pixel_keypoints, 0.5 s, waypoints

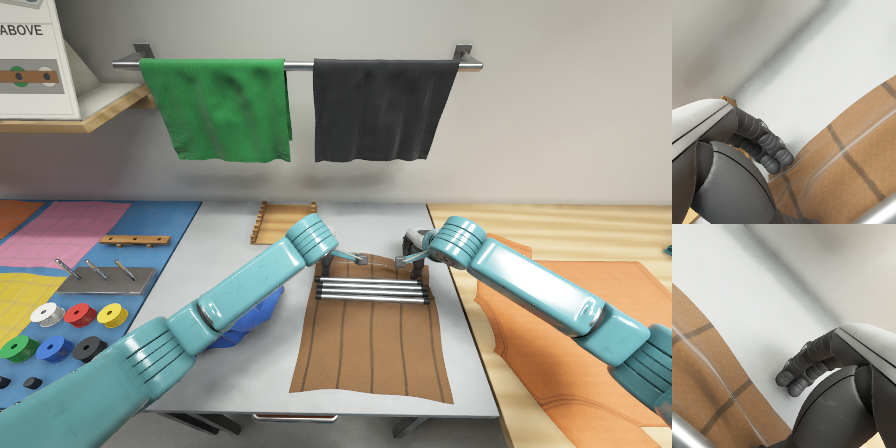R 183 94 636, 0 71 71, 1 -71 71, 58, tips 15 10 124, 21 83 125, 5 84 125. L -22 89 640, 0 70 71, -1 71 -70, 53, tips 15 -13 124, 21 -79 125, 4 -83 125. Base. Head 0 45. Camera 1290, 0 -71 -71

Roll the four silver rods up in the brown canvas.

R585508505576576510570541501t501502500i500500500m499500500 L488507500490567518490547481t501480498i500514498m500513499 B500500500 E500500
